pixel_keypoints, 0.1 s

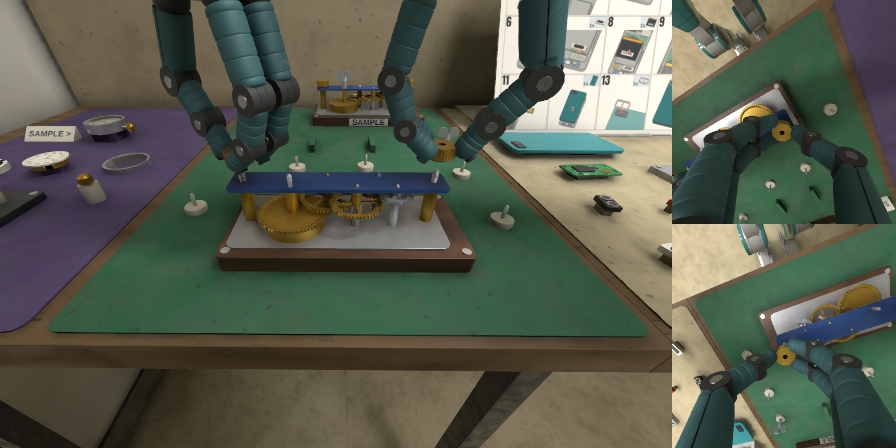R 81 -64 207, 0 80 60, -96 -17 23, 12, tips 0 -16 145, 12 12 146, -12 15 146. L -77 -61 212, 1 81 59, -84 -32 44, 13, tips 0 15 145, 12 -14 146, -12 -14 147. Base. Head 0 37. Camera 166, 0 -80 -60

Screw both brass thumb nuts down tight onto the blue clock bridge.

R662090518621381518593376504t500506497i500495498m500495498 L345092496389375485407382511t500492497i500505498m500507498 B500500500
